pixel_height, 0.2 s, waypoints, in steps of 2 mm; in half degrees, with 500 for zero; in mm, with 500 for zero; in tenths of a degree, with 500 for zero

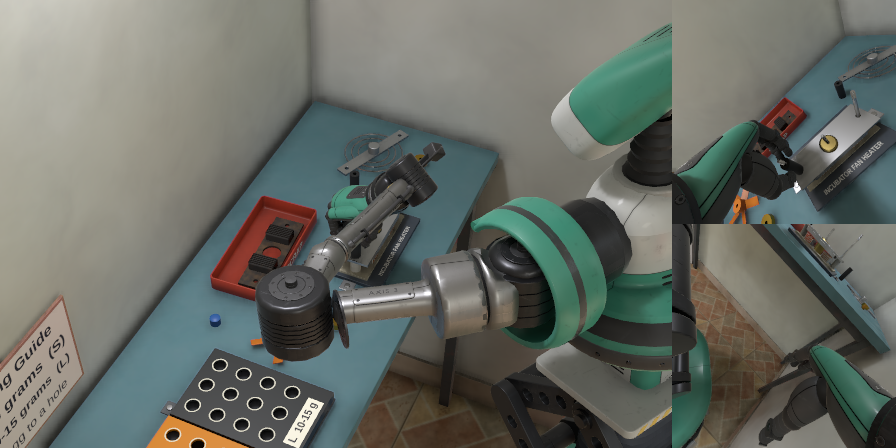R 465 1430 1321, 0 100 1, -99 0 17, 96, tips 15 -12 123, 21 106 124, 4 106 125, -12 107 122, -28 104 102. L 34 1231 1230, -1 100 2, 82 1 -57, 20, tips 14 -30 124, 24 -65 126, 7 -65 126, -10 -42 59, -22 -41 54. Base. Camera 2123, 0 70 71, 100 0 0

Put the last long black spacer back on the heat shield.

R585276347t500500500m500500500r500500500l500500500 L356224459500500500501t501500500i500501500m500501500r500501503l501502504 B500500500
